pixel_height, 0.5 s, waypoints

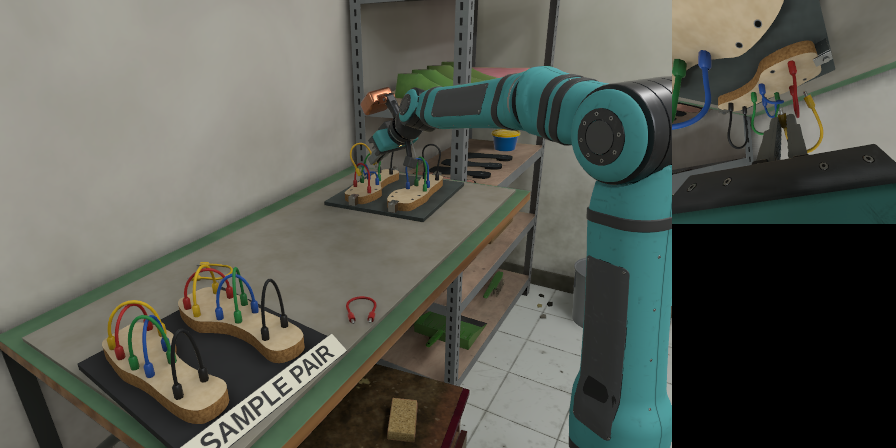R 81 361 1258, -44 65 62, -82 0 -58, 10. Camera 490, -2 39 92, 100 6 0

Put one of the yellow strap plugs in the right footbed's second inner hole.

R376171090501501500490
